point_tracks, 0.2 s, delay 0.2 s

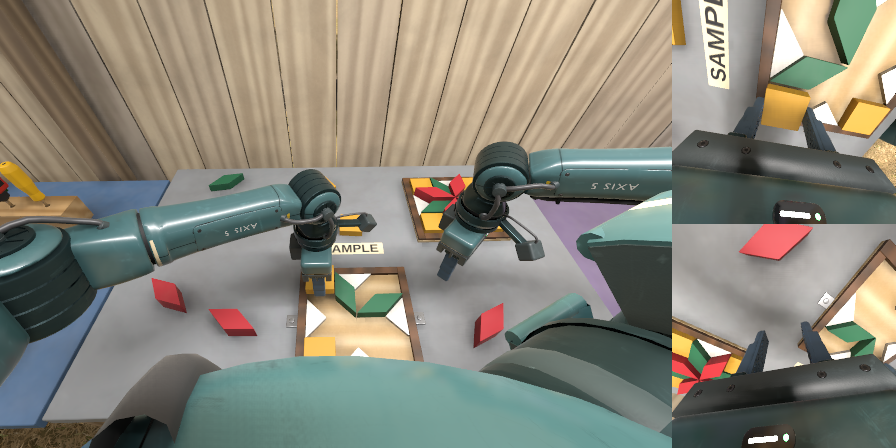R 213 72 536, 0 67 74, -69 53 -48, 47. L -31 101 567, 0 66 75, 2 75 -66, 53. Base. Head -26 48. Camera 542, 0 -67 -74
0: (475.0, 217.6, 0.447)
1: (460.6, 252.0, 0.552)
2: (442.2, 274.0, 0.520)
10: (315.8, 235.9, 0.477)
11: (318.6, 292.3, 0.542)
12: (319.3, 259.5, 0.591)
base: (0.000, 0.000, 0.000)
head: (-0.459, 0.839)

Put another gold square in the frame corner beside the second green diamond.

0: (474.8, 217.6, 0.447)
1: (460.5, 252.0, 0.552)
2: (442.1, 274.0, 0.520)
10: (316.2, 239.9, 0.485)
11: (318.9, 292.7, 0.553)
12: (319.5, 264.4, 0.595)
